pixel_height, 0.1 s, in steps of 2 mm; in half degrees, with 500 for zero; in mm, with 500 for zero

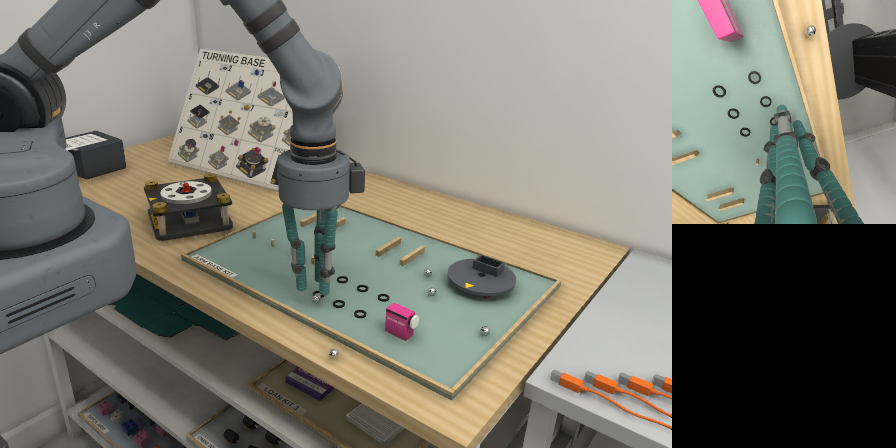R -27 468 779, 1 100 0, -30 1 -95, 26. Camera 1319, 0 43 90, 100 -1 0

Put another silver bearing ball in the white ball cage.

R315278425499500500500
